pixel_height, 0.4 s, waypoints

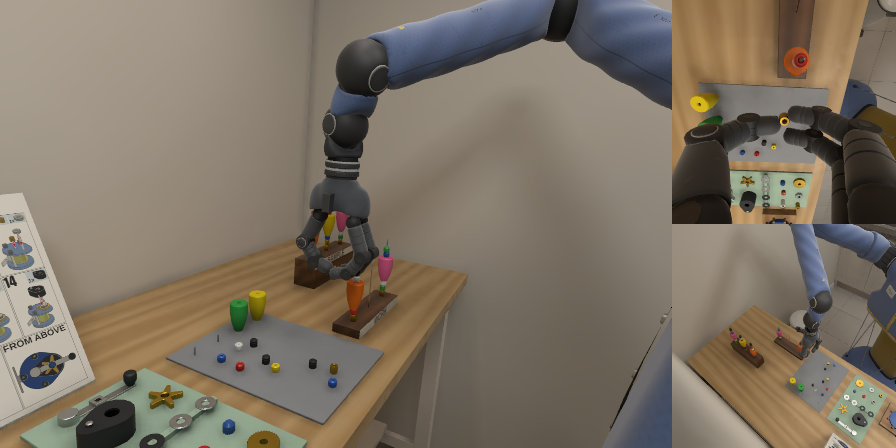R 15 263 743, 0 100 0, 88 0 -47, 5, tips 0 -15 158, 15 13 160, -15 10 160. Base. Camera 393, 2 22 97, 100 -7 0

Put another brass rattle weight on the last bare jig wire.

R355235190500500499499t500500500i500499499m500500500 B500500500
